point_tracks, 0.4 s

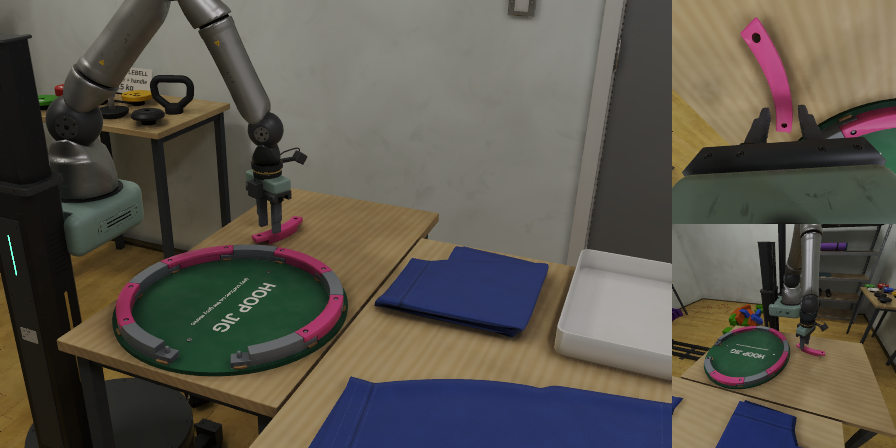R -151 1 1598, 0 91 41, 66 31 -69, 39. Camera 685, 0 -91 -41
0: (266.6, 173.8, 1.549)
1: (261.1, 219.3, 1.618)
2: (276.5, 227.3, 1.577)

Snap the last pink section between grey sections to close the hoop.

0: (266.7, 184.5, 1.559)
1: (261.3, 229.3, 1.628)
2: (276.6, 237.5, 1.587)
